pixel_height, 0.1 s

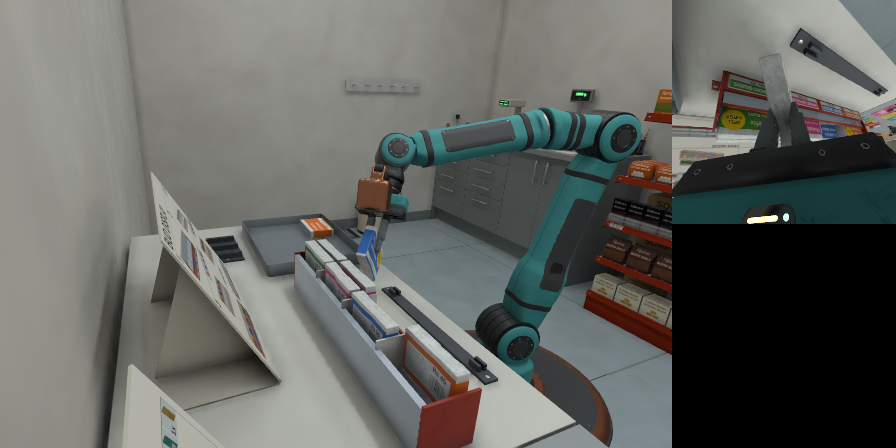R 92 341 845, -23 83 -51, 92 1 -40, 16. Base. Camera 455, 1 33 94, 100 -3 0

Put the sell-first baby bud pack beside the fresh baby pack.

R375237150516484495499 B500500500
